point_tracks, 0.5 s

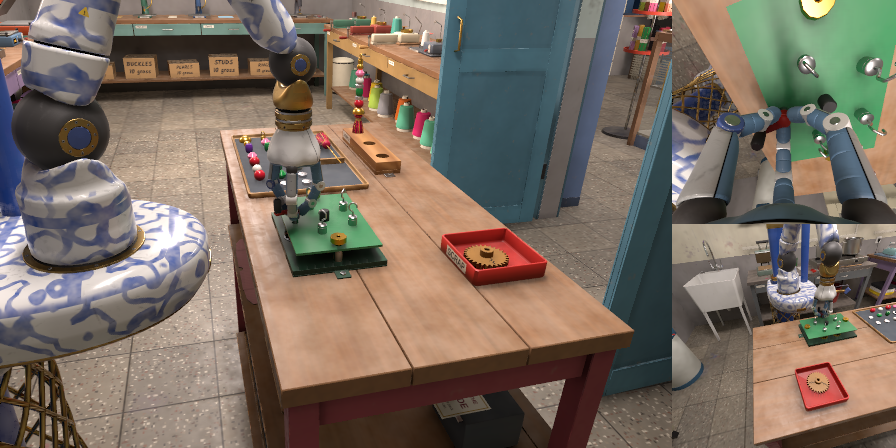R -72 -25 930, -2 90 44, 85 25 -46, 10, tips 0 -12 145, 11 6 144, -12 6 145. Base. Camera 1300, 2 -90 -44
0: (293.0, 142.7, 0.877)
1: (287.0, 207.0, 0.937)
2: (300.9, 210.9, 0.923)
3: (0.000, -0.012, 0.145)
4: (0.011, 0.006, 0.144)
5: (-0.012, 0.006, 0.145)
base: (0.000, 0.000, 0.000)

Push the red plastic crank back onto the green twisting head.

0: (293.2, 149.7, 0.883)
1: (289.6, 213.8, 0.940)
2: (298.8, 216.6, 0.931)
3: (0.000, 0.006, 0.135)
4: (-0.009, -0.005, 0.130)
5: (0.011, -0.008, 0.128)
